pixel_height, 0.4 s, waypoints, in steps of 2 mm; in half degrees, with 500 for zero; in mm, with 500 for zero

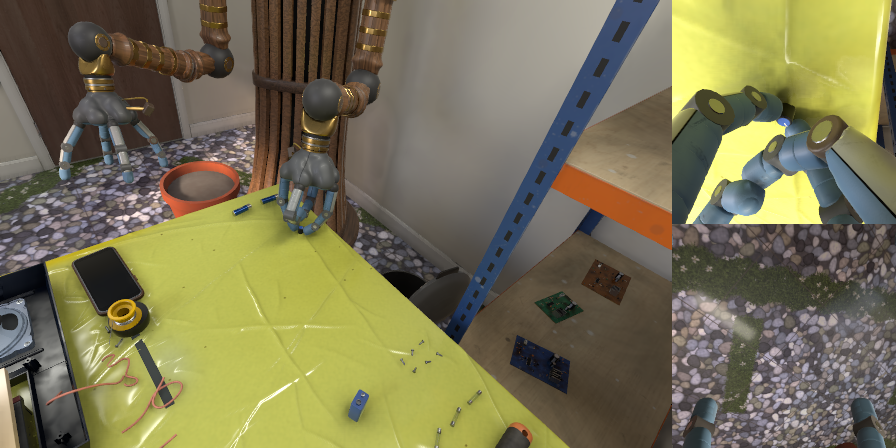R -505 531 787, 7 95 -30, -78 -14 -61, 195, tips 0 -110 179, 109 0 179, 0 109 179, -109 0 179. L -27 550 633, -10 95 -30, 30 31 90, 0, tips 0 -27 139, 15 0 179, 0 -33 124, -15 0 179. Camera 1331, 6 65 76, 100 -10 0

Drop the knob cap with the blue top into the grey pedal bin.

R117166400 Lt500492484i491501498m500499508r509501499
